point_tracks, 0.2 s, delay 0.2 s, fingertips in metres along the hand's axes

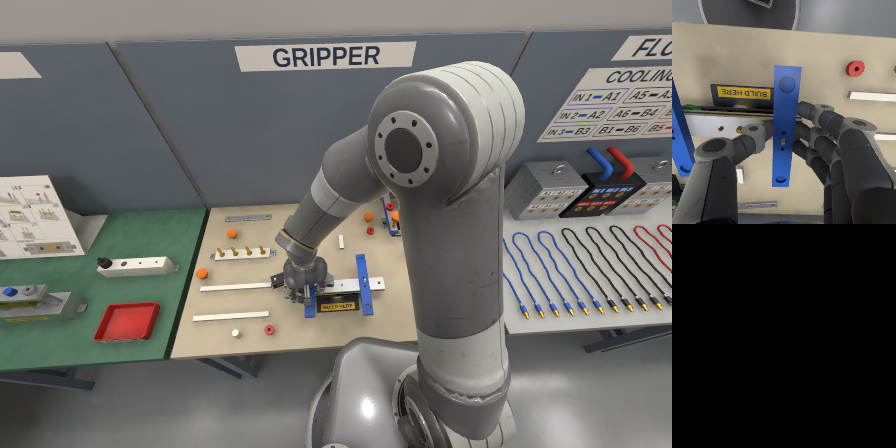R -80 193 798, -1 59 81, -100 6 -5, 24, tips 0 -24 175, 30 23 177, 0 23 177, -30 23 178. Base. Camera 1726, 0 -59 -80
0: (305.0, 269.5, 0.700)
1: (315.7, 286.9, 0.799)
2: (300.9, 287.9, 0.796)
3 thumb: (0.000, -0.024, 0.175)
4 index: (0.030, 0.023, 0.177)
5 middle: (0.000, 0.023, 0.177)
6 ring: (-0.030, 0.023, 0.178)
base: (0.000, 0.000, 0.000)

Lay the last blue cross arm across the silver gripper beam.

0: (305.6, 271.8, 0.710)
1: (313.7, 288.9, 0.808)
2: (304.0, 289.5, 0.806)
3 thumb: (0.000, -0.003, 0.166)
4 index: (0.030, 0.011, 0.173)
5 middle: (0.000, 0.010, 0.173)
6 ring: (-0.030, 0.010, 0.173)
